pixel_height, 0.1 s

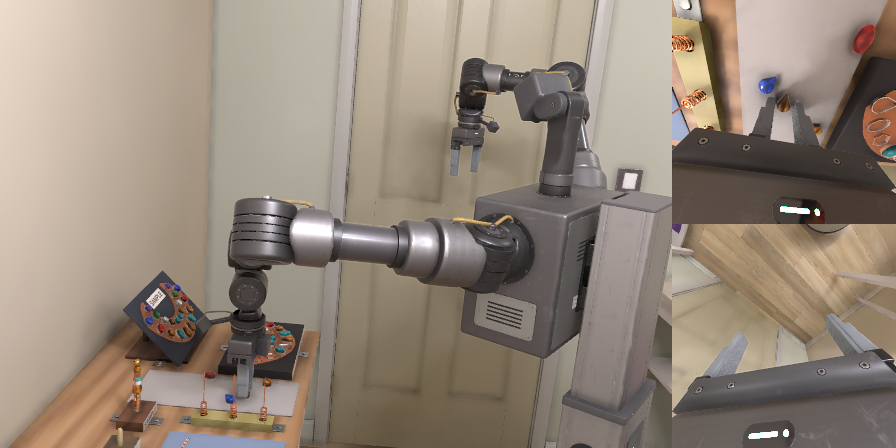R 387 285 1952, 0 100 0, -62 0 -78, 110. L -136 649 1260, 0 100 0, 13 0 99, 25. Base. Camera 670, 2 23 97, 100 -7 0

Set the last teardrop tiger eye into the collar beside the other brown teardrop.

R463169384 L244388017500500500500 B500500500
